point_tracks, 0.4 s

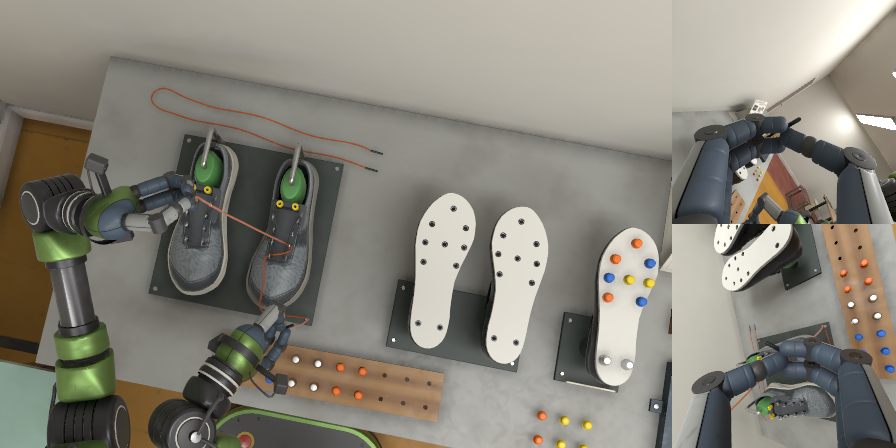R -82 158 1175, 47 -26 84, -28 86 42, 0, tips 0 -5 128, 12 5 131, -12 4 130. L -185 -34 995, 98 -17 -11, -1 51 -86, 0, tips 0 5 128, 12 -5 130, -12 -5 129. Base. Camera 1452, -1 -13 -99
0: (237.5, 356.0, 1.074)
1: (283.8, 319.3, 1.171)
2: (280.5, 329.6, 1.179)
3: (0.000, -0.005, 0.128)
4: (0.012, 0.005, 0.131)
5: (-0.012, 0.004, 0.130)
10: (108.9, 213.4, 1.008)
11: (193.6, 201.0, 0.986)
12: (196.1, 193.7, 1.003)
13: (0.000, 0.005, 0.128)
14: (0.012, -0.005, 0.130)
15: (-0.012, -0.005, 0.129)
base: (0.000, 0.000, 0.000)

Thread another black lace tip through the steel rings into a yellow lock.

0: (275.9, 344.0, 1.134)
1: (310.8, 315.3, 1.239)
2: (306.4, 325.4, 1.246)
3: (0.000, -0.003, 0.127)
4: (0.012, 0.002, 0.129)
5: (-0.012, 0.003, 0.129)
10: (108.8, 213.3, 1.008)
11: (193.6, 201.0, 0.986)
12: (196.1, 193.7, 1.003)
13: (0.000, 0.004, 0.127)
14: (0.012, -0.004, 0.129)
15: (-0.012, -0.003, 0.129)
